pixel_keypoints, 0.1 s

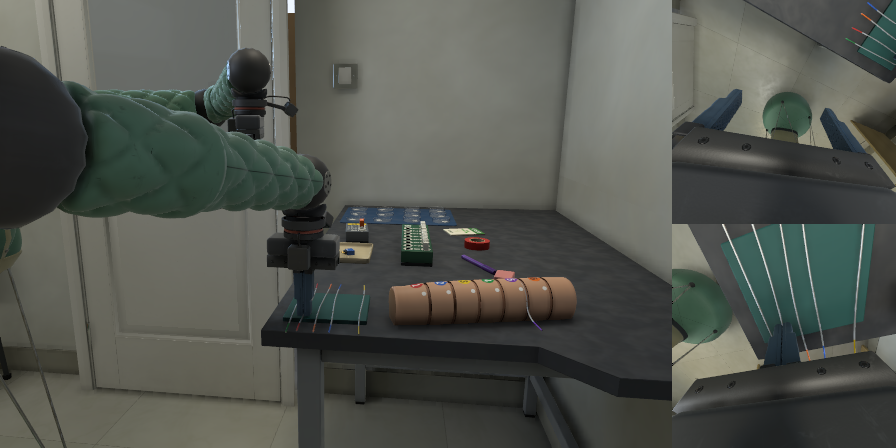R -52 138 829, 0 98 21, 99 3 -15, 0. L -176 -105 1054, 0 98 21, 6 21 -97, 110. Camera 1112, 0 -98 -21

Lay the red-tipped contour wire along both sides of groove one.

R467516499 L414337500413430500419419500
